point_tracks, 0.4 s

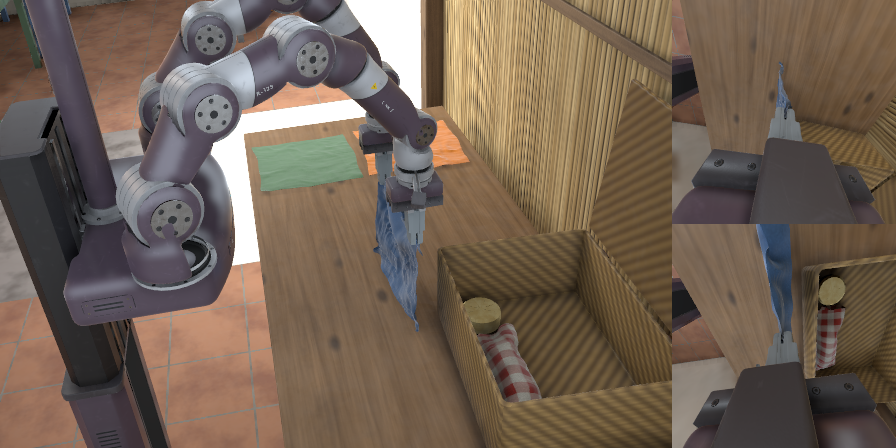R 149 21 1318, 7 83 55, 98 -16 11, 2. L 105 -102 1523, 7 84 54, 98 -15 10, 2. Base. Camera 1011, -8 -84 -54
0: (413.1, 179.3, 1.252)
1: (408.2, 235.3, 1.317)
2: (419.5, 233.4, 1.320)
10: (381.5, 125.8, 1.458)
11: (388.2, 175.3, 1.524)
12: (378.2, 176.7, 1.522)
base: (0.000, 0.000, 0.000)

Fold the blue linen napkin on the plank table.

0: (413.0, 179.4, 1.253)
1: (408.5, 235.4, 1.318)
2: (419.2, 233.6, 1.320)
10: (381.4, 125.9, 1.458)
11: (387.8, 175.4, 1.524)
12: (378.4, 176.7, 1.522)
